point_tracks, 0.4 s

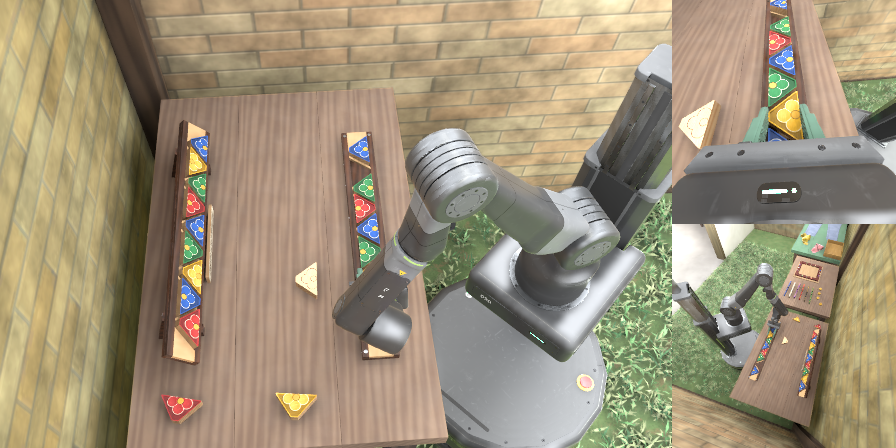R 78 104 1397, -6 -37 93, 100 -7 3, 43. Base. Camera 1264, 0 -54 -84
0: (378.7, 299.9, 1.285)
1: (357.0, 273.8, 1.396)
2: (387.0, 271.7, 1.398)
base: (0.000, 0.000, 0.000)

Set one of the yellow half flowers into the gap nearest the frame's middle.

0: (378.8, 300.0, 1.285)
1: (354.3, 274.1, 1.396)
2: (390.0, 271.6, 1.398)
